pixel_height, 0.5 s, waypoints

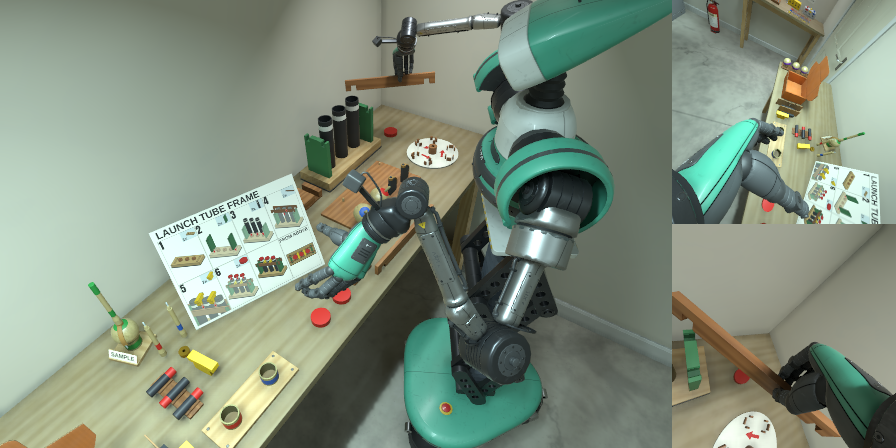R 185 772 1549, 5 100 -6, -8 6 100, 7, tips 16 36 125, 20 58 126, 4 57 125, -12 55 122, -27 52 109. L -81 605 536, -67 54 50, 30 -42 86, 96, tips 15 12 123, 21 -106 124, 4 -106 125, -13 -107 122, -28 -104 102. Base. Camera 1057, -5 70 71, 100 6 0

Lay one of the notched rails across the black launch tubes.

R396070322498482501493t500521492i500487495m500496499r499499499l499500500 L312256452 B500500500
